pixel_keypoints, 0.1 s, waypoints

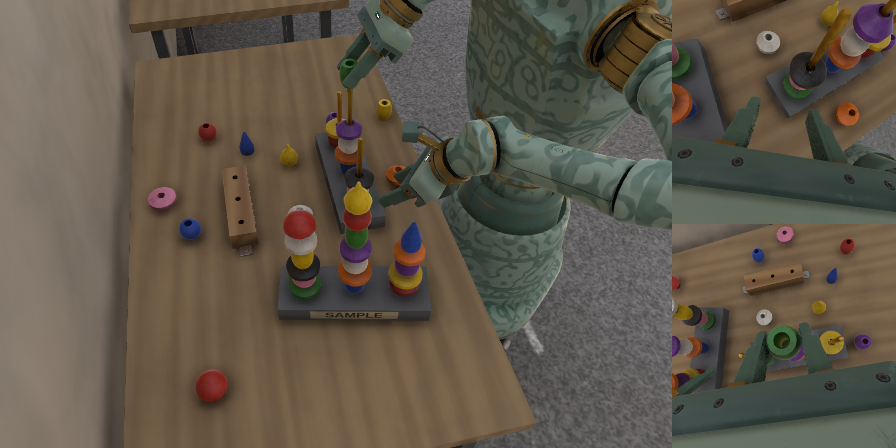R 21 -259 910, -59 61 53, -22 -76 62, 35. L 100 -62 920, -55 24 80, 50 -68 54, 54. Base. Camera 826, 0 -62 -78

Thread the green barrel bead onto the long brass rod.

R555230544514321543508296539 L606412500 B500500500
